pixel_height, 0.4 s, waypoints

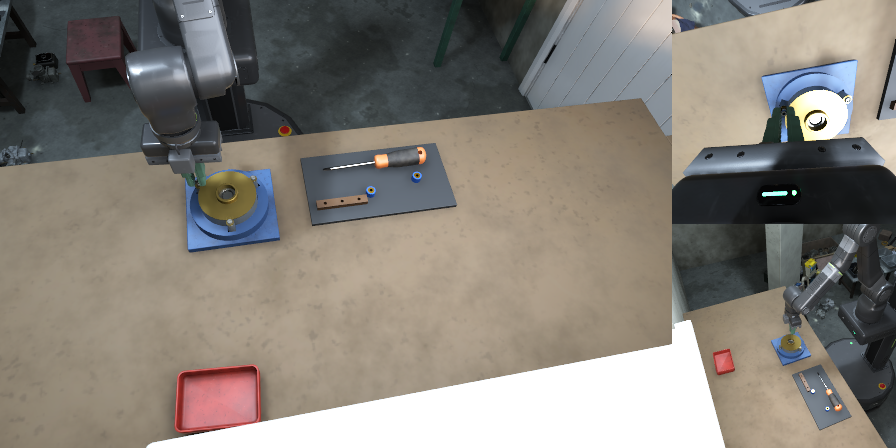R -203 672 443, 0 100 0, 100 0 10, 8. Base. Camera 750, 5 88 47, 100 -6 0

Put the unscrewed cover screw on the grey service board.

R198173091500510500493 B500500500
